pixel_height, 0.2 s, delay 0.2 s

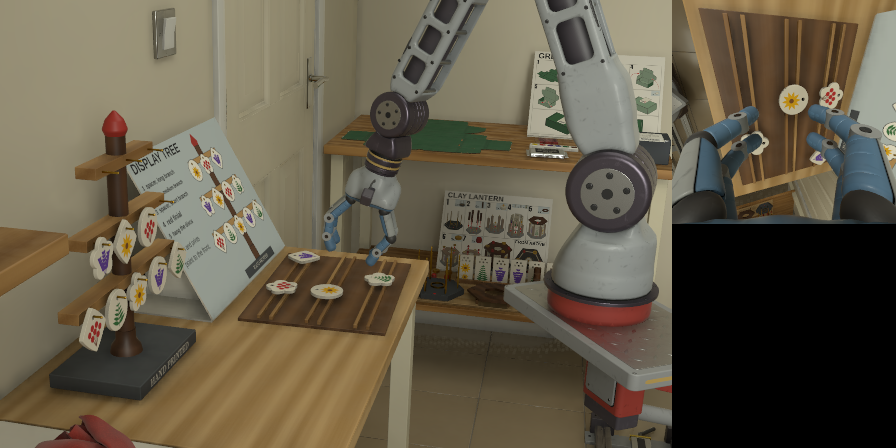R 41 512 1491, -28 96 8, -94 -29 18, 55, tips 18 -36 146, 18 35 146, -18 35 147, -18 -36 146. Base. Camera 614, 1 30 95, 100 -2 0

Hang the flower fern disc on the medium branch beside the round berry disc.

R378256062492509472501t500500500i500500500m500500500r500500500 B500500500
